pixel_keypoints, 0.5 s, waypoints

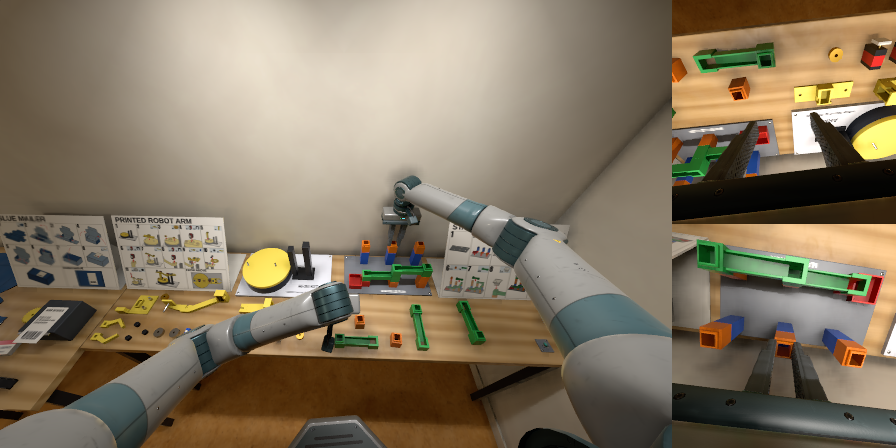R 232 73 899, 0 72 69, -100 -2 3, 24. L -7 253 694, 0 36 93, -100 1 -1, 78. Base. Camera 814, 0 -72 -69

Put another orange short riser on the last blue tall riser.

R562493501564526501549525501 L497618500 B500500500
